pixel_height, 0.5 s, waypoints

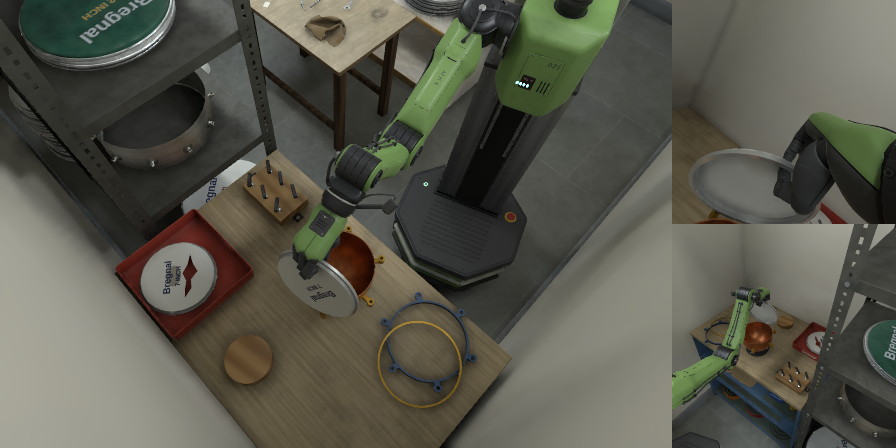R -43 838 325, -19 95 -25, -57 -32 -76, 0, tips 18 38 106, 19 50 107, 6 45 63, -10 43 56. Base. Camera 1116, 0 89 46, 100 0 0

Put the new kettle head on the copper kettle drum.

R342238221457493531500t501504498i501495496m500500500r500500500 B500500500
